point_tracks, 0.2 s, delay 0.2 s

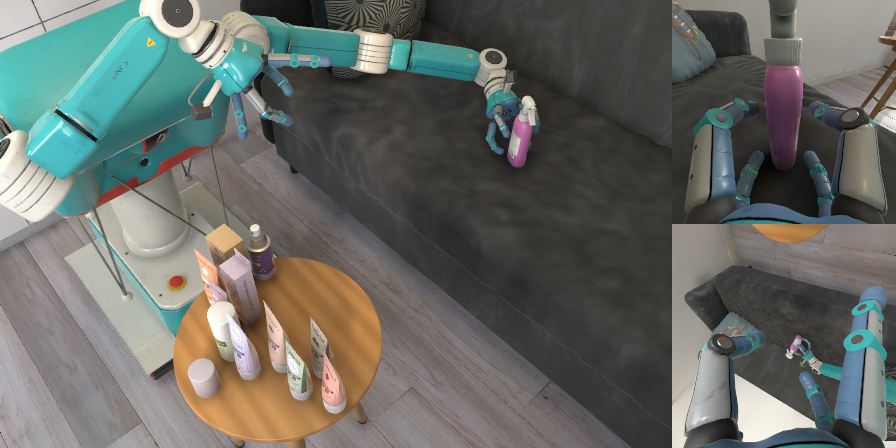R -76 -183 949, 68 47 56, -3 -74 67, 57, tips 0 -35 123, 92 0 112, 0 35 123, -96 0 109. L 402 -188 1381, 17 86 -48, -71 -23 -67, 74, tips 0 44 123, 43 0 123, 0 -44 123, -43 0 123. Camera 1447, -5 -66 -75
0: (223.7, 54.4, 0.882)
1: (284.8, 119.1, 0.923)
2: (285.8, 88.2, 0.975)
3: (0.000, -0.035, 0.123)
4: (0.092, 0.000, 0.112)
5: (0.000, 0.035, 0.123)
6: (-0.096, 0.000, 0.109)
10: (499.8, 97.1, 1.438)
11: (504.5, 131.4, 1.349)
12: (526.1, 145.2, 1.412)
13: (0.000, 0.044, 0.123)
14: (0.043, 0.000, 0.123)
15: (0.000, -0.044, 0.123)
16: (-0.043, 0.000, 0.123)

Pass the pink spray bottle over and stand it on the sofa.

0: (223.7, 54.4, 0.882)
1: (284.7, 119.1, 0.923)
2: (285.7, 88.1, 0.975)
4: (0.096, 0.000, 0.108)
10: (493.6, 75.3, 1.458)
11: (497.8, 107.7, 1.369)
12: (519.3, 122.3, 1.432)
13: (0.000, 0.043, 0.123)
16: (-0.045, 0.000, 0.123)
